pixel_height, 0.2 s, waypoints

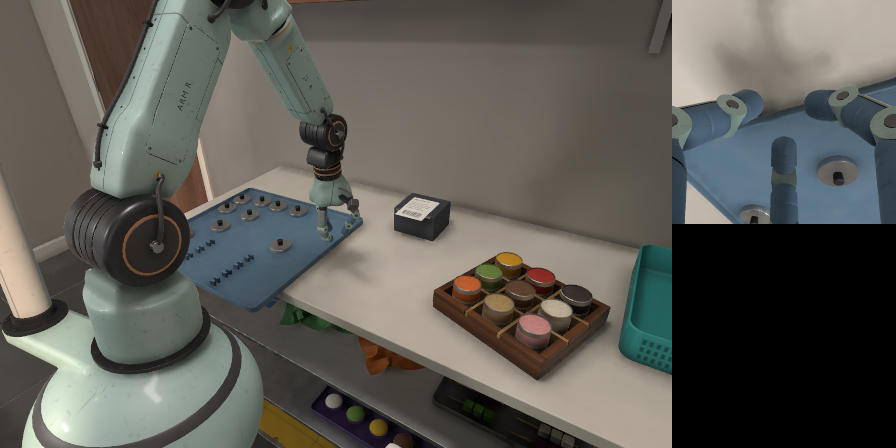R -33 499 848, 3 100 9, -100 3 -6, 31, tips 0 -24 146, 20 12 146, -20 11 146. Base. Camera 605, -3 49 87, 100 6 0

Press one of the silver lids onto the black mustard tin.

R314225104502491499502t500500500i501501500m499501500
